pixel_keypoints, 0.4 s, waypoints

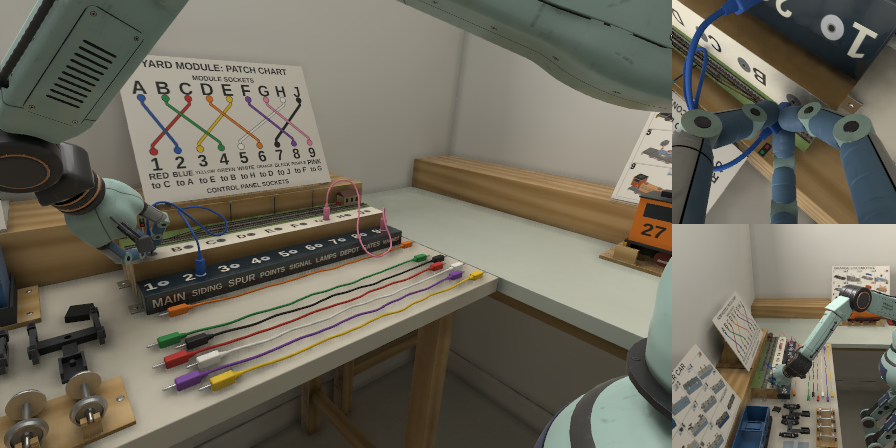R -298 29 616, 8 43 90, -92 39 -11, 5, tips 0 -12 145, 4 2 143, -12 7 145. Base. Camera 326, 4 -94 -33

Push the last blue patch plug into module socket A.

R273442525322513504303523500t500498500i501501500m498501500 B499500500
